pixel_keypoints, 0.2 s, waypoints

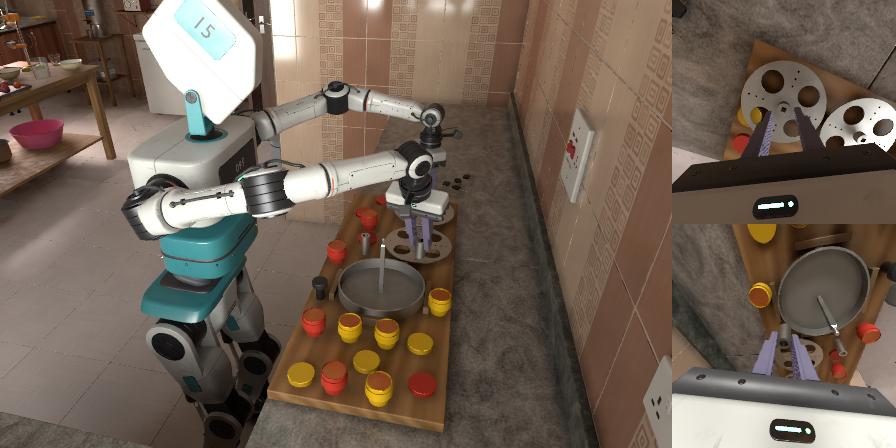R 202 42 1163, 18 66 73, -86 -25 44, 25. L 289 -98 1568, 1 86 52, 29 49 -82, 39. Base. Camera 832, -1 -86 -51

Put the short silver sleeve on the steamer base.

R567451484572505493564502482 L591402500592459500584447500 B500500500
